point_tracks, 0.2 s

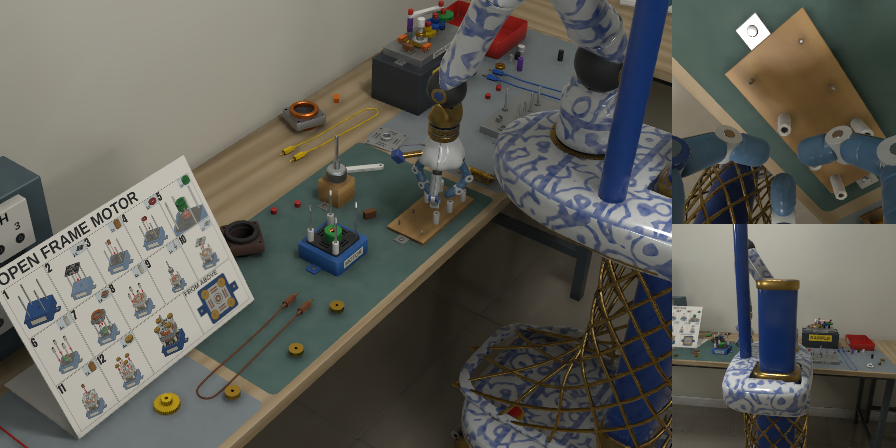R 204 -51 2001, 0 79 61, 28 -58 76, 22, tips 0 -20 132, 16 10 132, -17 9 132. Base. Camera 1257, 0 -79 -61
0: (441.3, 146.8, 1.928)
1: (435.2, 203.3, 1.985)
2: (439.4, 191.4, 2.017)
3: (0.000, -0.020, 0.132)
4: (0.016, 0.010, 0.132)
5: (-0.017, 0.009, 0.132)
base: (0.000, 0.000, 0.000)

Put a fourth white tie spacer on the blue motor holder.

0: (441.1, 147.8, 1.929)
1: (435.0, 204.4, 1.986)
2: (439.3, 192.2, 2.019)
4: (0.017, 0.009, 0.132)
5: (-0.018, 0.010, 0.132)
